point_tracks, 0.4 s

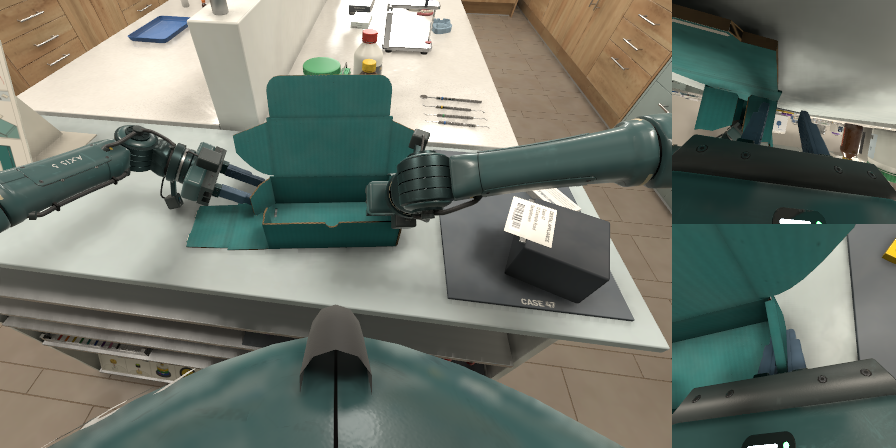R 102 -30 581, -2 9 100, 100 -1 2, 9. L -155 -64 606, 87 30 38, -2 -77 64, 41. Base. Head 0 50. Camera 1350, 0 -64 -77
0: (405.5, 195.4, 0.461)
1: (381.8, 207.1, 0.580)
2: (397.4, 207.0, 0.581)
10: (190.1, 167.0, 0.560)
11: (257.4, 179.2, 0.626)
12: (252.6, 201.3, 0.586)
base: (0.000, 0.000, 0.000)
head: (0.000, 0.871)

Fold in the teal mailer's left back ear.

0: (405.4, 195.5, 0.462)
1: (382.8, 206.8, 0.581)
2: (397.2, 206.8, 0.582)
10: (210.4, 173.6, 0.563)
11: (276.8, 182.0, 0.622)
12: (273.2, 204.5, 0.582)
